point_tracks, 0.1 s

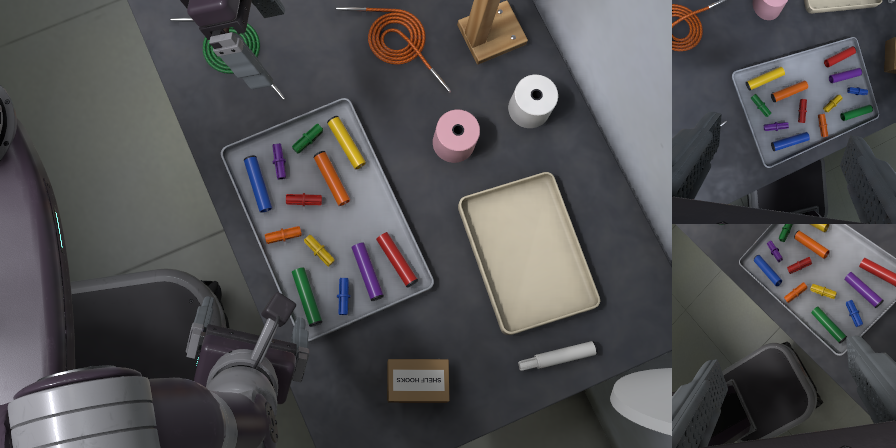R -93 110 1121, -1 -35 94, 97 23 10, 94. L -84 -214 1181, 41 46 79, -11 88 -45, 94. Base. Camera 1370, 0 -23 -97
0: (243.2, 374.5, 1.009)
1: (201.1, 310.2, 1.115)
2: (300.9, 333.1, 1.127)
10: (211.6, -25.5, 1.086)
11: (256.0, 81.0, 1.155)
12: (270.0, 3.2, 1.207)
base: (0.000, 0.000, 0.000)

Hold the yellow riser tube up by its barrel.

0: (241.7, 320.8, 1.019)
1: (205.3, 272.9, 1.132)
2: (295.4, 302.6, 1.140)
10: (226.6, -15.6, 1.114)
11: (263.2, 89.0, 1.182)
12: (290.3, 17.5, 1.227)
